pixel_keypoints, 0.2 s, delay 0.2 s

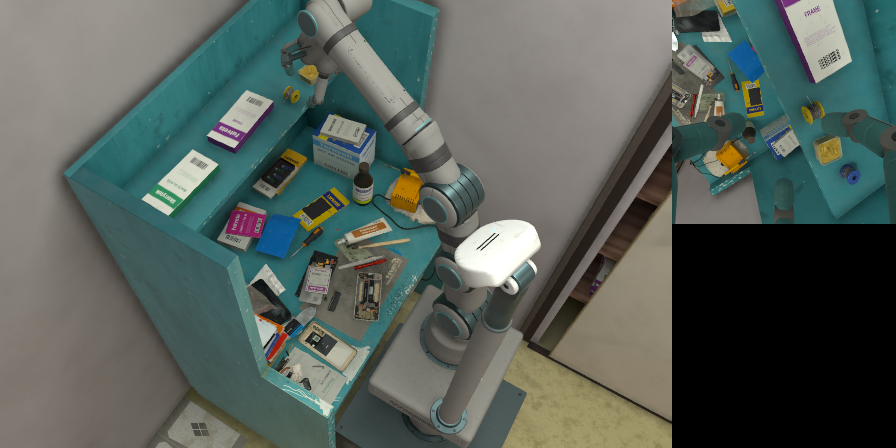R -59 -331 1468, -28 36 89, -4 -93 36, 85, tips 0 -52 179, 45 26 179, -45 26 179. Camera 1677, -1 -54 -84

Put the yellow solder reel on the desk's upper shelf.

done
